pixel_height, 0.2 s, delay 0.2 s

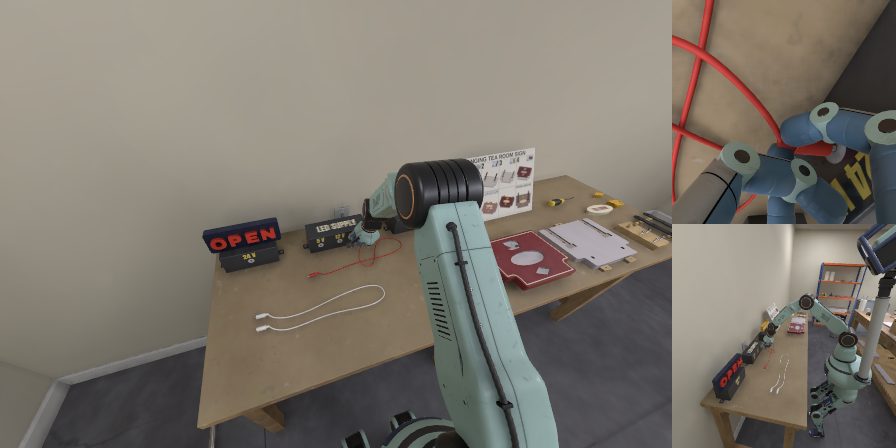R 107 676 619, -7 95 30, -20 -31 93, 15, tips 0 27 98, 12 0 131, -7 2 130. Base. Camera 709, 0 67 74, 100 0 0

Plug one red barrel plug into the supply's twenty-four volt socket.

R359241033500500500486t500500500i497501499m503501499 B500500500
